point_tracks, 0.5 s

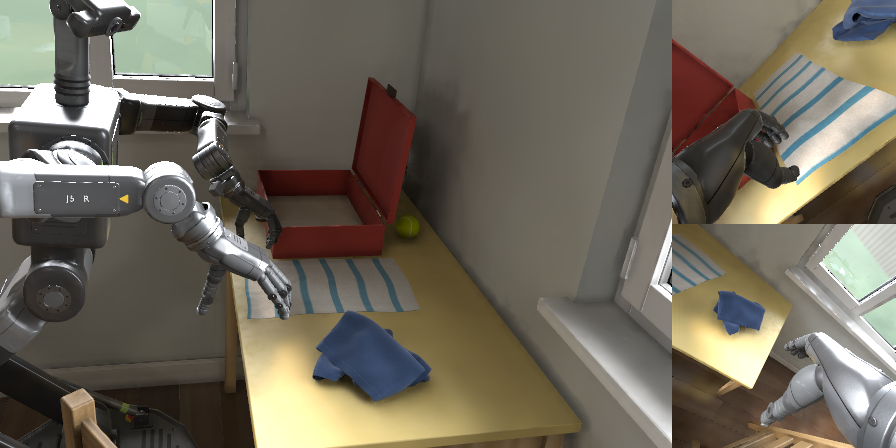R -142 124 1004, -8 90 43, 97 -2 22, 96, tips 15 -12 123, 21 106 124, 4 106 125, -13 107 122, -28 104 102. L -191 44 1591, -8 90 43, -100 -4 -9, 45, tips 15 -17 125, 21 -77 126, 4 -77 125, -12 -77 122, -27 -79 109. Base. Camera 818, 8 -90 -43
0: (242.9, 234.1, 0.953)
1: (202.3, 306.7, 0.991)
2: (279.3, 303.0, 1.017)
3: (0.015, -0.012, 0.123)
4: (0.021, 0.106, 0.124)
5: (0.004, 0.106, 0.125)
6: (-0.013, 0.107, 0.122)
7: (-0.028, 0.104, 0.102)
10: (256.5, 195.2, 1.540)
11: (241.6, 240.7, 1.588)
12: (268.9, 241.8, 1.594)
13: (0.015, -0.017, 0.125)
14: (0.021, -0.077, 0.126)
15: (0.004, -0.077, 0.125)
16: (-0.012, -0.077, 0.122)
17: (-0.027, -0.079, 0.109)
base: (0.000, 0.000, 0.000)

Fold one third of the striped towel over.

0: (248.9, 243.4, 0.972)
1: (206.6, 311.9, 1.012)
2: (281.7, 309.5, 1.041)
10: (256.5, 195.2, 1.540)
11: (241.5, 240.7, 1.588)
12: (269.0, 241.8, 1.594)
13: (0.015, -0.016, 0.125)
15: (0.004, -0.076, 0.125)
17: (-0.027, -0.080, 0.109)
